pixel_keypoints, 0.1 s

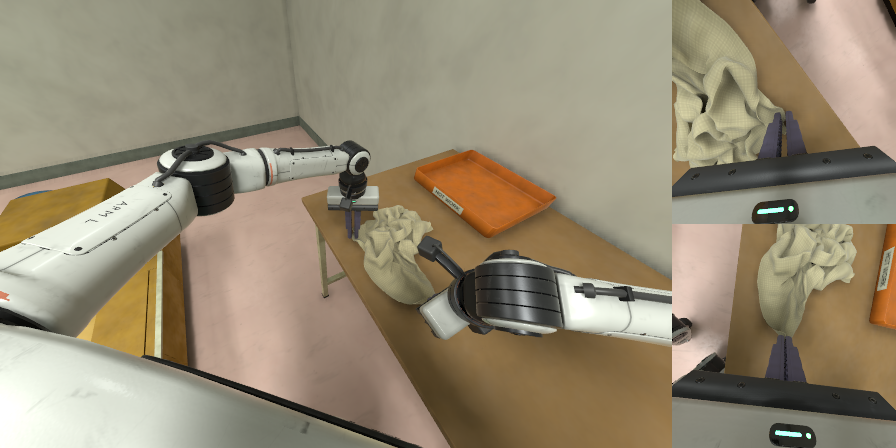R 205 158 458, 13 35 93, 85 -52 8, 2. L 52 29 685, 6 67 74, -100 -2 10, 8. Base. Head 15 48. Camera 1342, 0 -67 -74

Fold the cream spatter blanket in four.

R621611501593619500604609502 L515466493513510492520511493 B500500500 E499500
